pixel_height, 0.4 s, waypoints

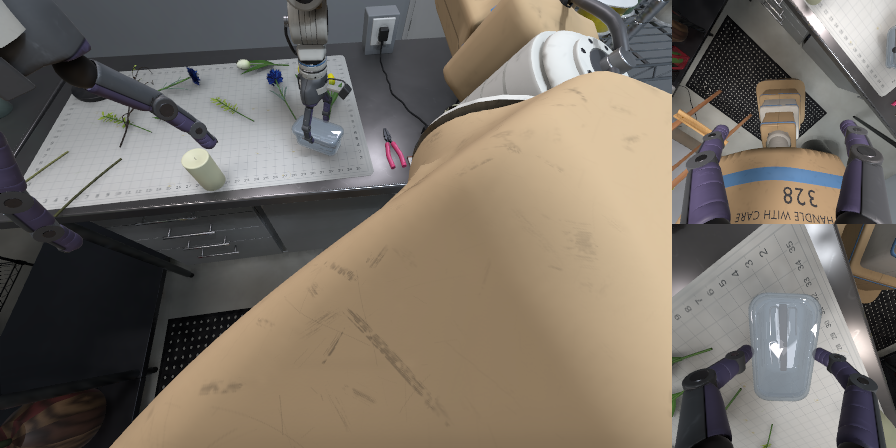R -48 440 502, 0 100 -1, -44 0 -90, 68, tips 0 -43 146, 0 42 146. L -186 176 129, 0 100 0, 61 0 79, 126, tips 0 75 146, 0 -74 147. Camera 531, 0 90 43, 100 0 0

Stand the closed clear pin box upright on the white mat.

R303112090502451500485t500526495i500462490 L140181355500500500500
